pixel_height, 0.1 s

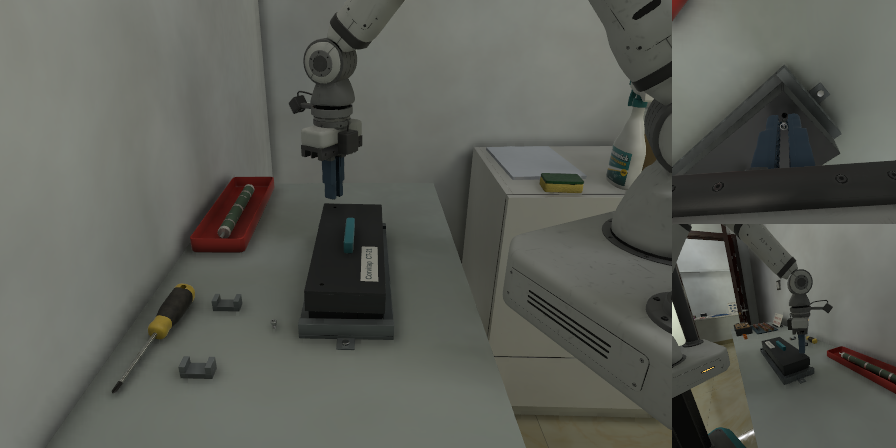R -12 321 822, 0 100 -1, 64 1 77, 8. Base. Camera 422, -1 43 90, 100 2 0

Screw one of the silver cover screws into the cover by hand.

R333191099501496500492
